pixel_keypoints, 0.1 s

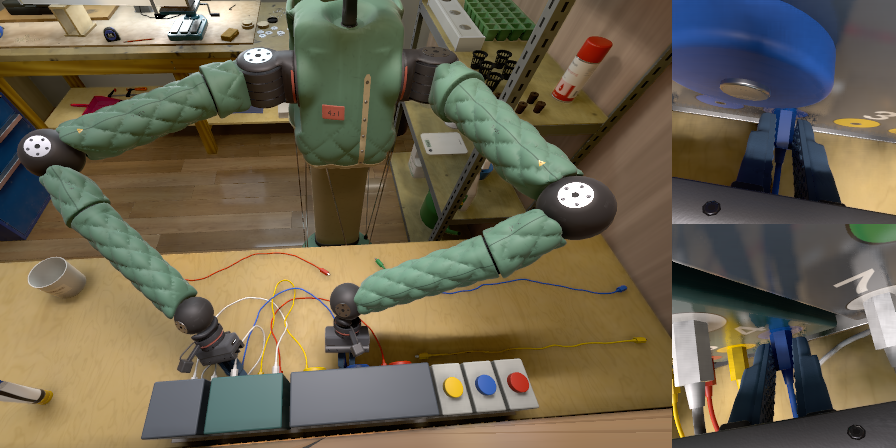R -255 401 798, 43 86 28, -87 32 36, 15. L 27 387 809, -1 95 31, -100 0 -2, 15. Base. Camera 1909, 2 -57 -82

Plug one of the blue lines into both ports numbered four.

R378674500410723497396726504 L510658500500715500519714500 B500500500
